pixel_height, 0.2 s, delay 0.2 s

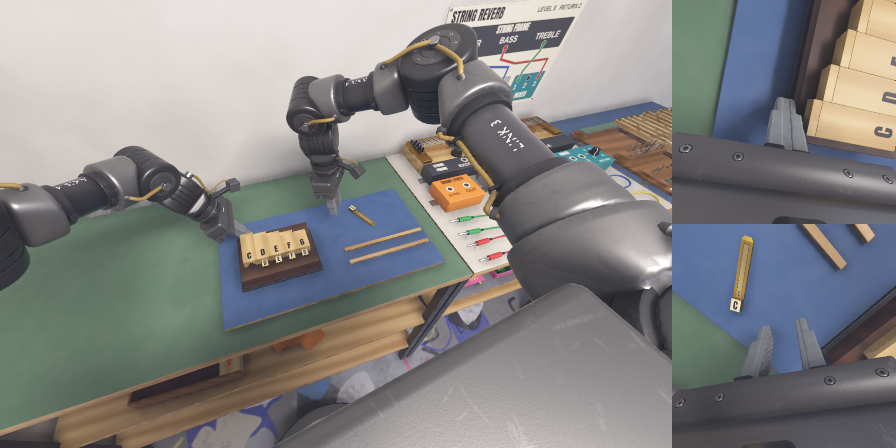R -2 518 512, 16 99 -4, -27 0 -96, 28. L -235 556 442, 45 88 15, 32 0 -95, 0. Base. Camera 602, 0 76 65, 100 0 0

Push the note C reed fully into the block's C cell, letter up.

R350197066501557502500 L246234047500500500501 B500500500
